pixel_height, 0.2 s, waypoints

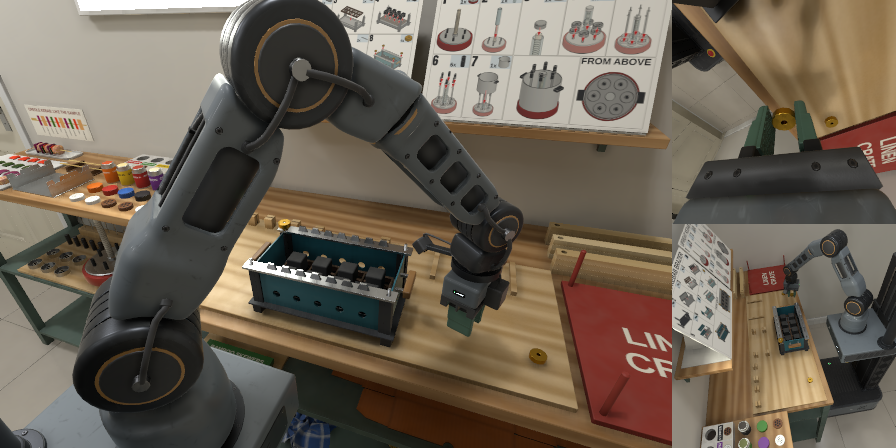R 198 448 433, 1 100 0, 66 -1 75, 27. Base. Camera 560, -1 52 85, 100 3 0

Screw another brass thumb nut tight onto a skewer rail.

R448306129500482501489 B500500500
